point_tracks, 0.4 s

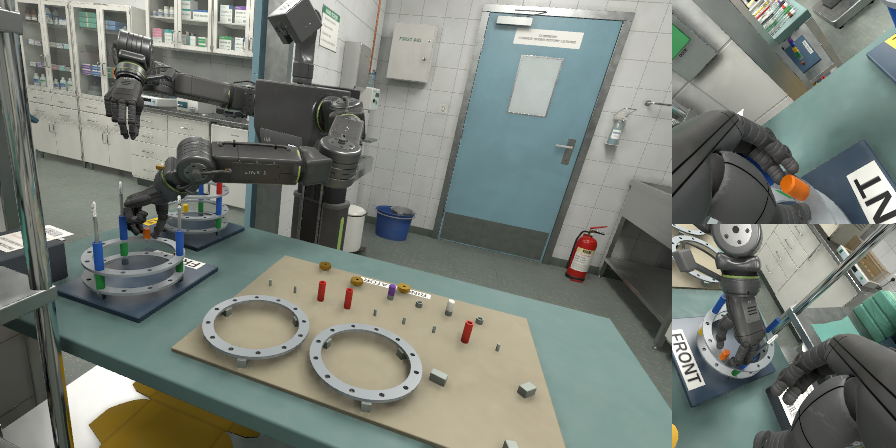R -454 -204 840, -13 94 32, 19 34 -92, 30, tips 13 18 105, 19 60 106, 6 61 105, -9 34 55, -18 33 50. L -390 15 777, -22 91 34, 96 26 -7, 23, tips 12 -21 104, 20 -57 105, 5 -57 105, -8 -34 53, -18 -33 47. Base. Camera 400, 13 -94 -33
0: (128.6, 74.2, 0.801)
1: (134.8, 130.3, 0.863)
2: (127.9, 132.9, 0.817)
3: (0.013, 0.018, 0.105)
4: (0.019, 0.060, 0.106)
5: (0.006, 0.061, 0.105)
6: (-0.009, 0.034, 0.055)
7: (-0.018, 0.033, 0.050)
10: (149.1, 174.4, 0.736)
11: (155.6, 232.9, 0.775)
12: (136.2, 227.4, 0.778)
13: (0.012, -0.021, 0.104)
14: (0.020, -0.057, 0.105)
15: (0.005, -0.057, 0.105)
16: (-0.008, -0.034, 0.053)
17: (-0.018, -0.033, 0.047)
base: (0.000, 0.000, 0.000)

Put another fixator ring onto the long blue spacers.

0: (103.0, 76.3, 0.783)
1: (111.1, 133.3, 0.845)
2: (103.2, 136.4, 0.799)
4: (0.019, 0.061, 0.105)
5: (0.006, 0.061, 0.106)
7: (-0.017, 0.033, 0.050)
10: (148.2, 151.1, 0.721)
11: (156.5, 212.4, 0.760)
12: (133.6, 205.9, 0.764)
13: (0.012, -0.018, 0.104)
14: (0.020, -0.061, 0.105)
15: (0.005, -0.061, 0.105)
16: (-0.008, -0.034, 0.056)
17: (-0.017, -0.033, 0.050)
